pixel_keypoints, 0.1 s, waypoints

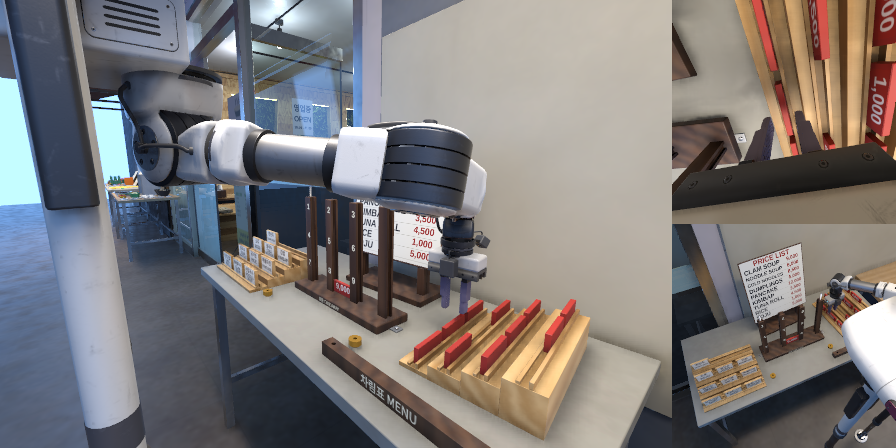R 263 179 702, 2 98 19, 69 12 -71, 31. Base. Camera 391, -1 -98 -18

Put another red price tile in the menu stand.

R619546502606619502627629502 B501500500
